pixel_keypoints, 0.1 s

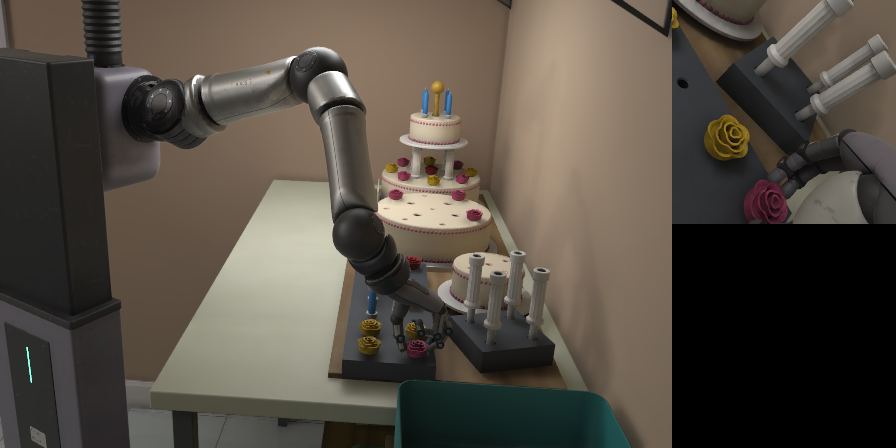R 118 175 1014, -3 95 32, 99 -1 14, 27, tips 12 19 104, 20 60 105, 5 59 105, -8 34 55. Base. Camera 547, 3 -95 -32

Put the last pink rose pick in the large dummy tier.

R586565501565680501593678500t501503499i500499499m500497500r500500500 B500500500
